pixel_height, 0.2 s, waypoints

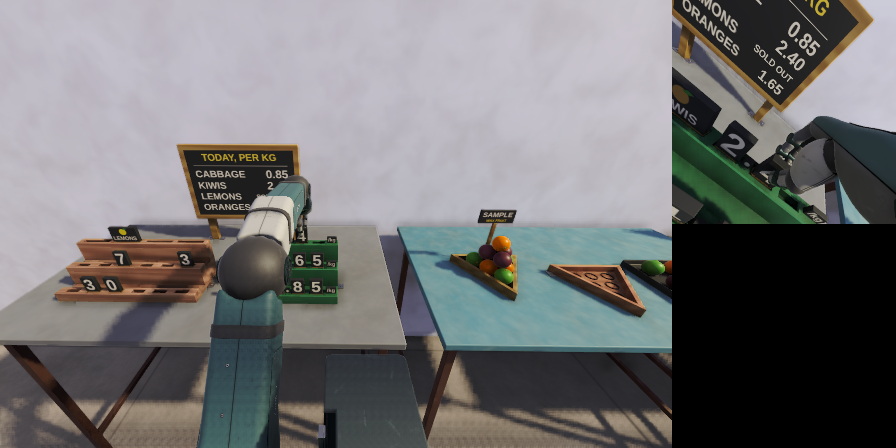R -119 444 781, -1 100 6, 4 -6 100, 8, tips 15 34 125, 25 57 126, 7 58 126. Base. Head -90 28. Camera 630, 0 47 88, 100 0 0

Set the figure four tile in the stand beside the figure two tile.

R301230187500500500506t500496500i500504500m500504500 B500500500
